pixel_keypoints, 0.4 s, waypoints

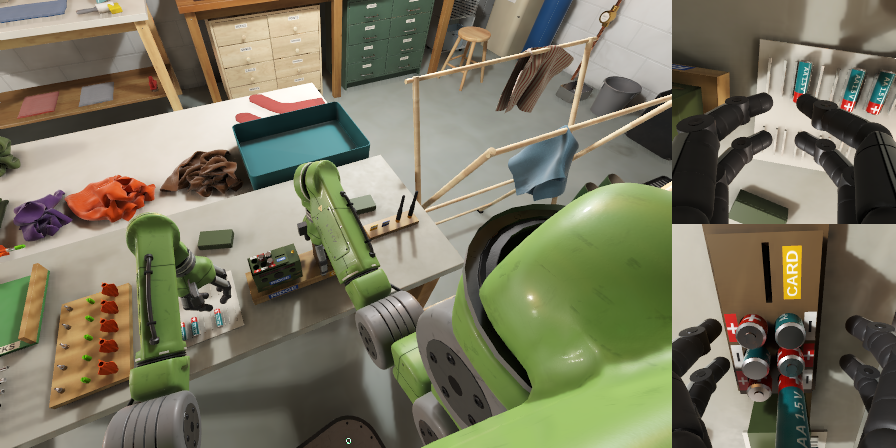R -38 71 822, 0 62 79, 39 73 -57, 100, tips 18 -58 147, 18 58 147, -18 58 146, -18 -58 146. L -292 175 747, 12 61 78, -87 44 -22, 18, tips 18 17 147, 18 -17 146, -18 -18 147, -18 18 147. Base. Camera 1623, 0 -62 -79

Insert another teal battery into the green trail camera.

R483497500t500500500i500500500m500501500r500500500 L359586515367626511386615515i500499499m500500500r500500499 B500500500
